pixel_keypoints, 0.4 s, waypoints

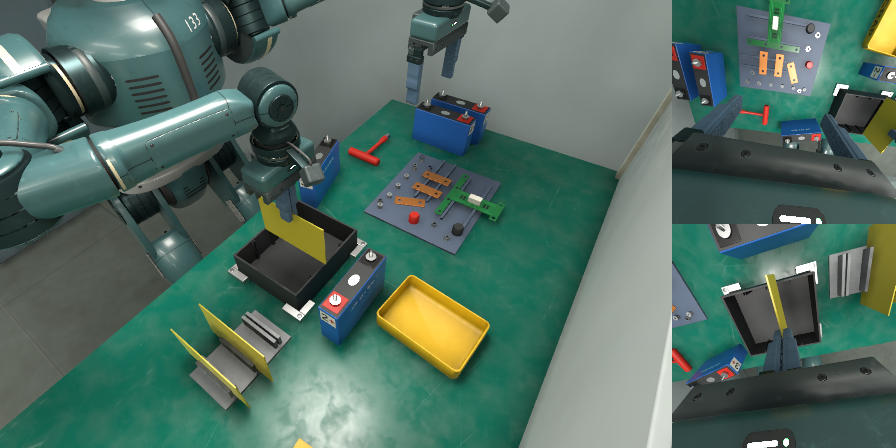R -79 -20 643, 4 68 73, -60 60 -53, 1. L 172 -255 696, 3 68 73, -65 57 -50, 110. Base. Camera 1425, -4 -68 -73

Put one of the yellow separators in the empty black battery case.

R462363583472444571467451576 L605182500 B500500500
